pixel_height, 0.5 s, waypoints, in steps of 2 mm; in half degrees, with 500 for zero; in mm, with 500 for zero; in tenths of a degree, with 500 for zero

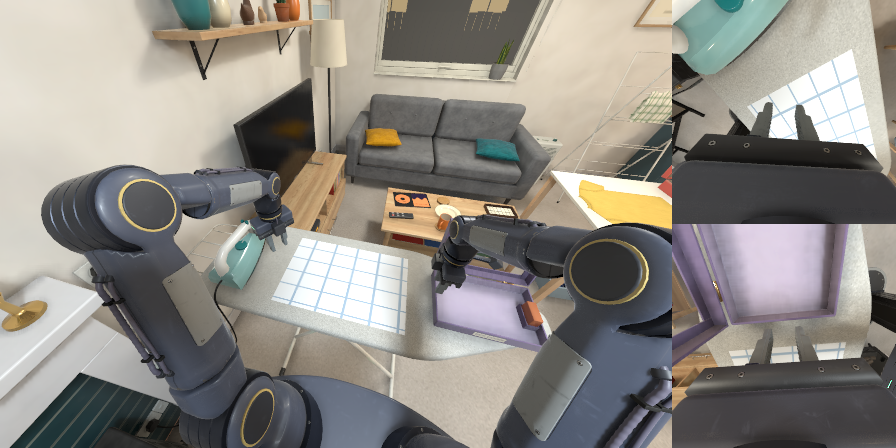R 306 587 356, 0 100 0, -26 0 -97, 32. L -181 534 465, 0 100 -1, 76 0 65, 32. Base. Camera 1553, 0 69 72, 100 0 0

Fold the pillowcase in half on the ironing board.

R406281469500500501500 L286252481500454500500 B500500500
